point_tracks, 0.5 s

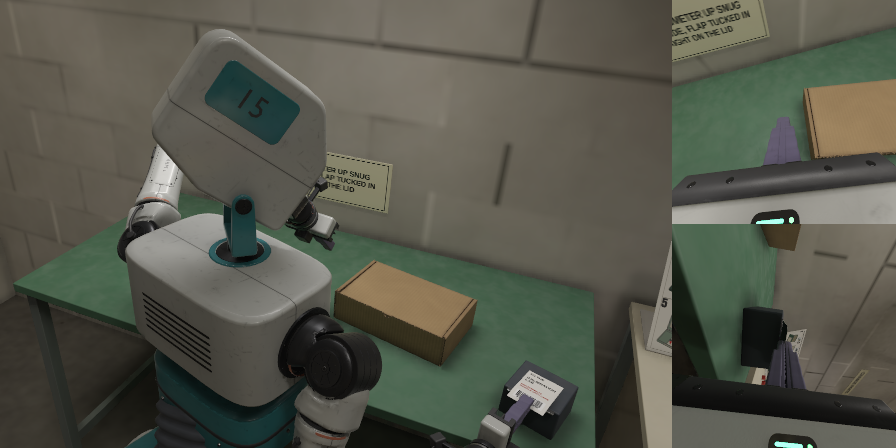R 380 360 1110, 66 -33 68, 5 -88 -47, 0. L -19 53 1441, 31 40 86, 85 28 -44, 0. Camera 901, 5 -88 -47
0: (496.6, 438.0, 1.029)
1: (523.2, 406.3, 1.115)
2: (525.3, 398.9, 1.105)
10: (311.7, 225.1, 1.338)
11: (331.0, 244.6, 1.437)
12: (324.5, 242.3, 1.446)

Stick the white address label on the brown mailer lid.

0: (497.6, 433.9, 1.023)
1: (524.2, 402.7, 1.109)
2: (526.6, 394.6, 1.099)
10: (311.8, 225.3, 1.338)
11: (331.1, 244.7, 1.437)
12: (324.6, 242.5, 1.446)
